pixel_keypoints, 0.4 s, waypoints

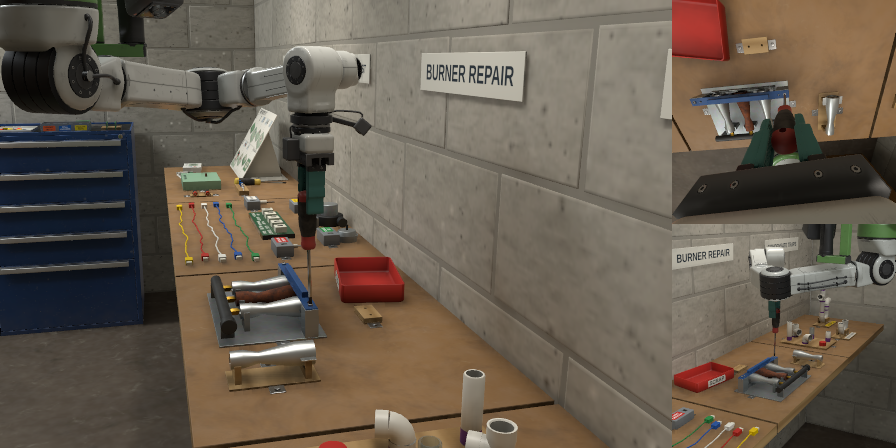R -42 -33 1163, -1 97 23, 34 22 -91, 31. Base. Camera 481, 1 -97 -23

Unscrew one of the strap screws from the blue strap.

R474366501468471483479472519
